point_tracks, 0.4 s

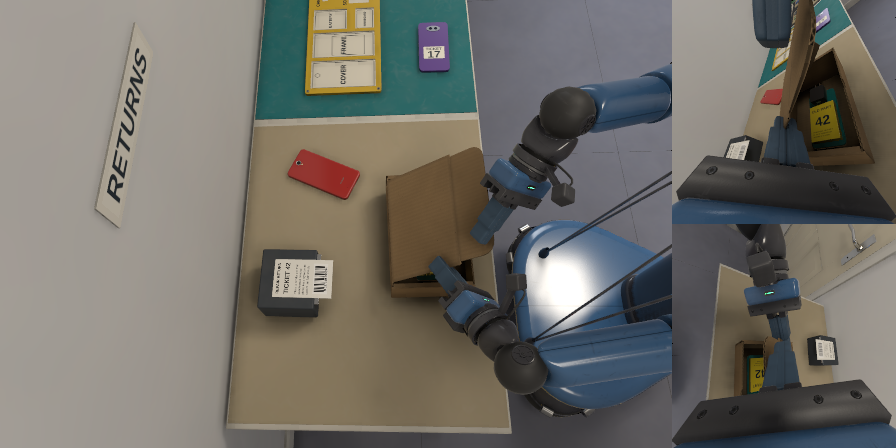R 238 16 854, -45 80 41, -80 -14 -59, 0. L 185 76 923, -39 -61 69, 70 29 65, 5. Base. Camera 1038, -8 -38 -92
0: (524.2, 171.2, 0.804)
1: (484.4, 233.3, 0.859)
2: (476.6, 231.7, 0.848)
10: (478.8, 315.5, 0.840)
11: (443.5, 267.5, 0.931)
12: (435.4, 264.3, 0.915)
base: (0.000, 0.000, 0.000)

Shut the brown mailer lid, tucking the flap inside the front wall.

0: (530.9, 188.5, 0.837)
1: (492.3, 247.4, 0.892)
2: (485.0, 246.0, 0.880)
10: (478.8, 315.6, 0.841)
11: (442.7, 267.3, 0.930)
12: (436.1, 264.6, 0.917)
